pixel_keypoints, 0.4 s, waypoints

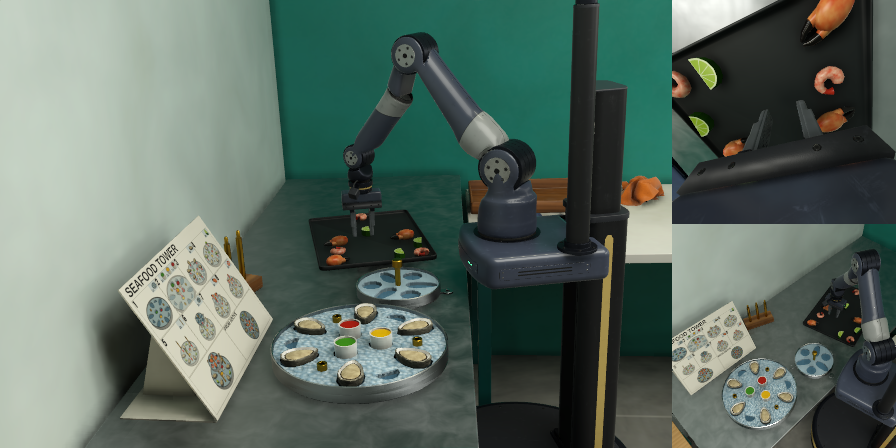R 78 21 2128, 6 95 30, -100 7 -2, 38. Base. Camera 761, -7 -95 -32

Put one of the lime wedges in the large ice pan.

R526436562537492562518494561 B500500500
